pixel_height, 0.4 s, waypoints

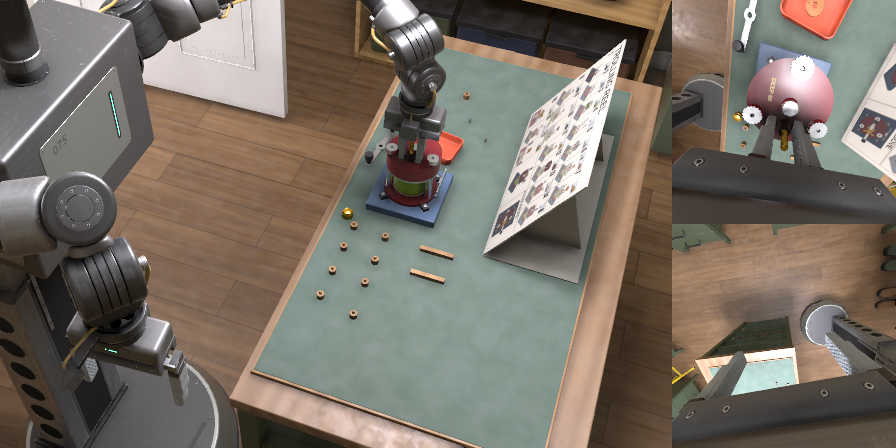R -232 960 569, 0 100 0, -96 0 27, 110. L 169 1257 1272, 0 100 0, 94 0 -33, 24. Base. Camera 1418, 1 76 65, 100 -2 0

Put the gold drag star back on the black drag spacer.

R134381458 L413128229500494500503 B500500500
